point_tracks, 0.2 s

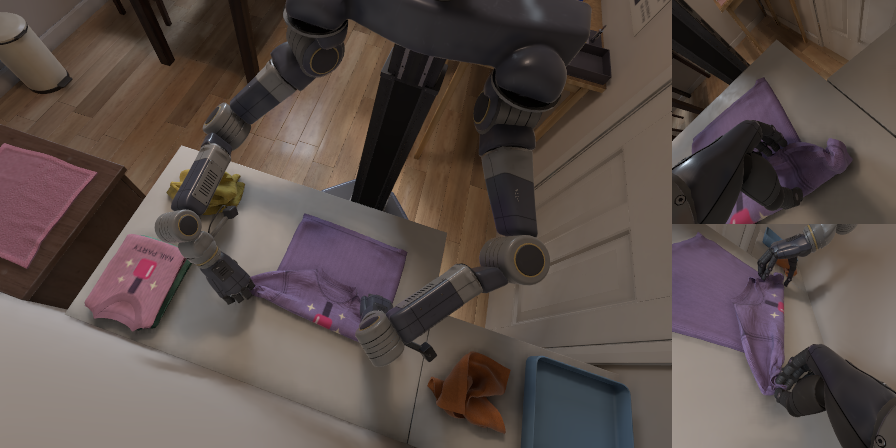R -239 155 797, -5 43 90, 74 62 -25, 2, tips 15 41 123, 21 58 125, 4 58 124, -12 56 122, -28 58 110. L 95 255 776, -16 61 78, -32 71 -63, 64, tips 15 -7 124, 21 -86 125, 4 -87 125, -13 -85 122, -27 -86 110. Base. Camera 1615, 7 -41 -91
0: (230.5, 269.3, 0.689)
1: (239.4, 280.1, 0.800)
2: (245.2, 285.9, 0.794)
3: (0.015, 0.041, 0.123)
4: (0.021, 0.058, 0.125)
5: (0.004, 0.058, 0.124)
6: (-0.012, 0.056, 0.122)
7: (-0.028, 0.058, 0.110)
10: (386.2, 305.3, 0.683)
11: (368.5, 340.5, 0.750)
12: (376.5, 309.7, 0.803)
13: (0.015, -0.007, 0.124)
14: (0.021, -0.086, 0.125)
15: (0.004, -0.087, 0.125)
16: (-0.013, -0.085, 0.122)
17: (-0.027, -0.086, 0.110)
base: (0.000, 0.000, 0.000)

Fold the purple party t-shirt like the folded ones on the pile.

0: (230.4, 269.4, 0.689)
1: (237.2, 277.9, 0.802)
2: (247.4, 288.1, 0.792)
3: (0.015, 0.028, 0.124)
4: (0.021, 0.066, 0.125)
5: (0.004, 0.066, 0.125)
6: (-0.012, 0.066, 0.122)
7: (-0.028, 0.065, 0.109)
10: (384.2, 311.1, 0.680)
11: (368.0, 339.4, 0.761)
12: (376.1, 310.4, 0.802)
13: (0.015, -0.011, 0.124)
14: (0.021, -0.082, 0.125)
15: (0.004, -0.083, 0.125)
16: (-0.013, -0.083, 0.122)
17: (-0.027, -0.087, 0.109)
base: (0.000, 0.000, 0.001)
